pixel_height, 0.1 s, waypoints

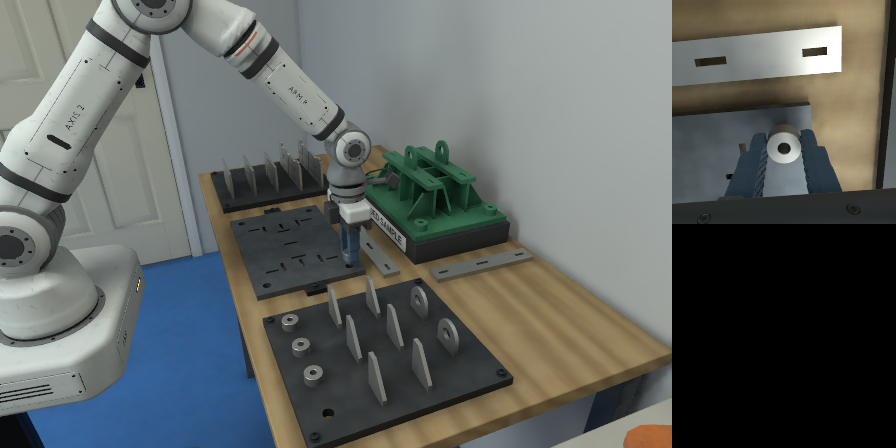R 10 497 794, 0 100 0, 35 0 -94, 27. Base. Camera 527, -2 48 88, 100 3 0

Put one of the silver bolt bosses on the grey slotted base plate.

R348252029499500500473
